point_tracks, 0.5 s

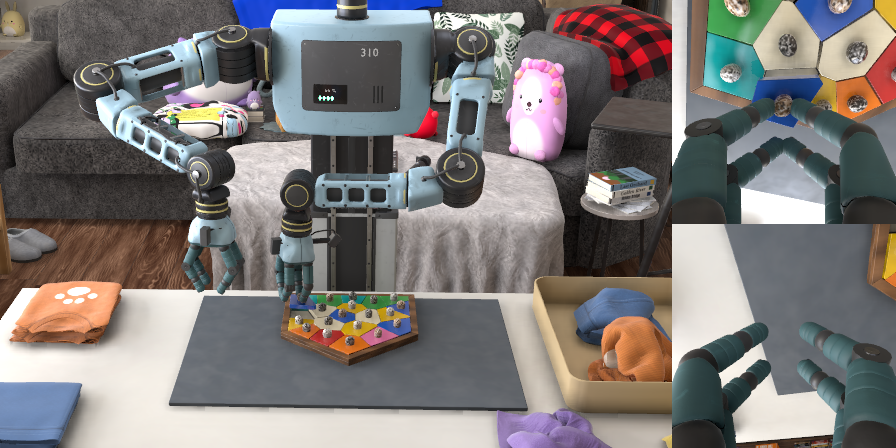R -230 110 1864, -2 95 32, 98 8 -18, 24, tips 18 -20 131, 19 20 131, -19 20 131, -19 -20 131. L -86 140 1963, -7 93 37, 31 37 -88, 10, tips 19 12 130, 19 -14 130, -19 -7 128, -19 5 128. Base. Camera 1755, 0 -92 -39
0: (211.4, 220.9, 1.826)
1: (201.6, 280.3, 1.868)
2: (224.2, 282.4, 1.861)
3: (0.018, -0.020, 0.131)
4: (0.019, 0.020, 0.131)
5: (-0.019, 0.020, 0.131)
6: (-0.019, -0.020, 0.131)
10: (295.0, 237.6, 1.919)
11: (293.8, 296.7, 1.950)
12: (289.8, 290.2, 1.976)
13: (0.019, 0.012, 0.130)
14: (0.019, -0.014, 0.130)
15: (-0.019, -0.007, 0.128)
16: (-0.019, 0.005, 0.128)
base: (0.000, 0.000, 0.000)

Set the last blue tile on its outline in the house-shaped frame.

0: (212.3, 220.9, 1.826)
1: (202.5, 280.3, 1.868)
2: (225.0, 282.3, 1.860)
4: (0.019, 0.021, 0.131)
10: (296.3, 240.3, 1.918)
11: (293.9, 298.2, 1.954)
12: (291.2, 293.7, 1.971)
13: (0.019, 0.003, 0.126)
14: (0.019, 0.001, 0.124)
15: (-0.019, 0.002, 0.124)
16: (-0.019, -0.003, 0.124)
